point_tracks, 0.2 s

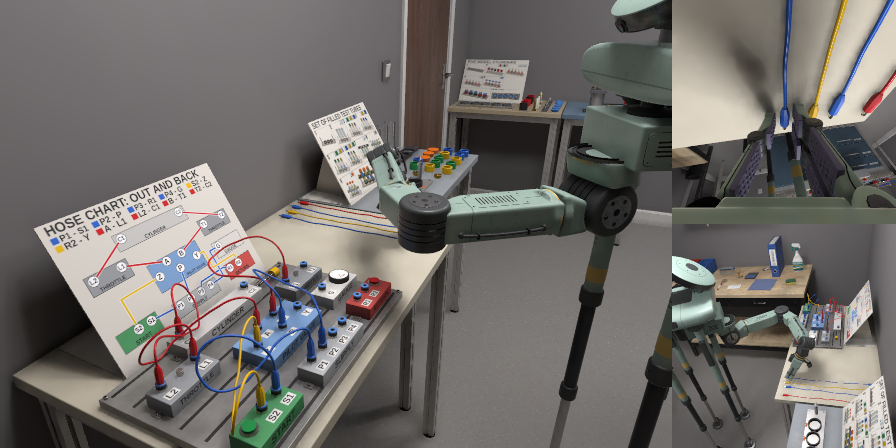R 241 36 1290, 49 82 30, 44 -52 73, 21. Base. Camera 579, -3 -92 -40
0: (404.5, 199.2, 1.255)
1: (422.0, 240.5, 1.275)
2: (426.5, 232.3, 1.305)
base: (0.000, 0.000, 0.000)

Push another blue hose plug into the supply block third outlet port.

0: (404.5, 199.8, 1.255)
1: (423.1, 239.0, 1.284)
2: (425.4, 234.9, 1.298)
